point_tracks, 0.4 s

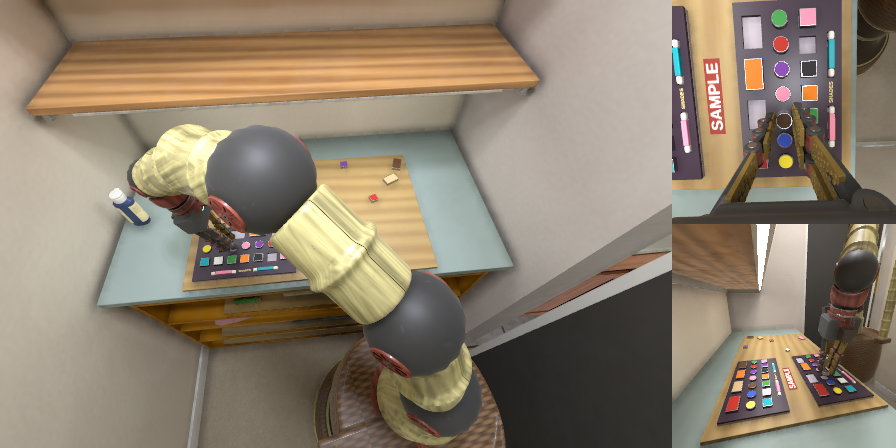R -300 45 822, 25 50 83, 10 84 -54, 24. Camera 780, 1 -55 -84
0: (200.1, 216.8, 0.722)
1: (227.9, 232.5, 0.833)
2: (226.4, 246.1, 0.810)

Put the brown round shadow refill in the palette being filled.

0: (203.8, 219.8, 0.735)
1: (230.6, 235.9, 0.844)
2: (229.5, 247.5, 0.824)
